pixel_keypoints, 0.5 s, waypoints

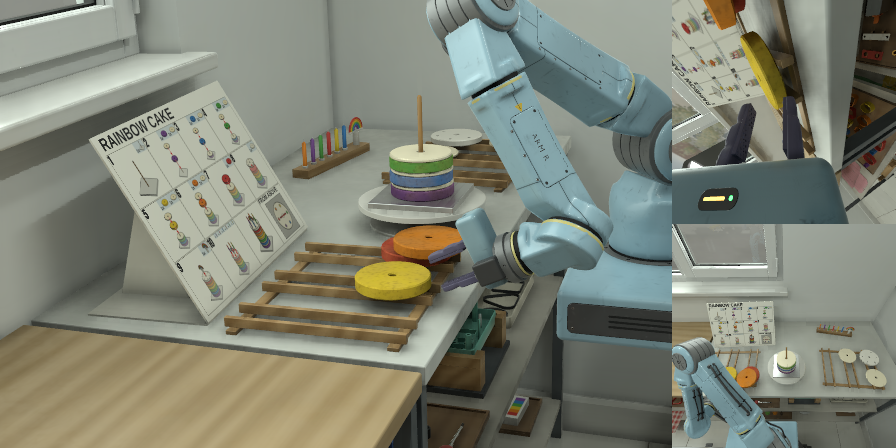R 160 80 1421, -78 35 52, 44 89 7, 33. Base. Camera 570, -5 -95 -31

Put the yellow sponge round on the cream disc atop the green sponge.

R648545521568560520583609520 B500500500
